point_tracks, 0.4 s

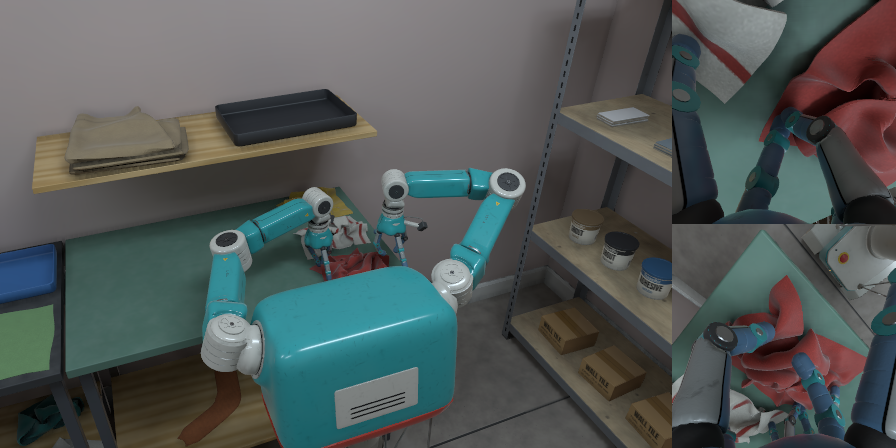R 154 76 1628, -1 84 55, -93 19 -32, 24, tips 0 -19 123, 94 0 111, 0 18 123, -92 0 112. L -50 116 1718, 1 83 56, 93 -21 30, 0, tips 0 6 126, 78 0 120, 0 -1 126, -80 0 120. Base. Camera 1858, 0 -83 -55
0: (391.4, 214.2, 1.562)
1: (395.6, 248.0, 1.635)
2: (381.8, 251.2, 1.621)
3: (0.000, -0.019, 0.123)
4: (0.094, 0.000, 0.111)
5: (0.000, 0.018, 0.123)
6: (-0.092, 0.000, 0.112)
10: (317.4, 228.6, 1.651)
11: (321.6, 260.5, 1.721)
12: (315.4, 262.1, 1.714)
13: (0.000, 0.006, 0.126)
14: (0.078, 0.000, 0.120)
15: (0.000, -0.001, 0.126)
16: (-0.080, 0.000, 0.120)
base: (0.000, 0.000, 0.000)

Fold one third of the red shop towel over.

0: (391.3, 214.1, 1.563)
1: (395.6, 247.9, 1.636)
2: (381.7, 251.1, 1.622)
4: (0.097, 0.000, 0.108)
5: (0.000, 0.019, 0.123)
6: (-0.095, 0.000, 0.109)
10: (317.0, 226.7, 1.647)
11: (321.1, 258.8, 1.717)
12: (314.9, 260.4, 1.710)
13: (0.000, -0.017, 0.110)
14: (0.075, 0.000, 0.122)
15: (0.000, 0.028, 0.106)
16: (-0.075, 0.000, 0.122)
base: (0.000, 0.000, 0.001)
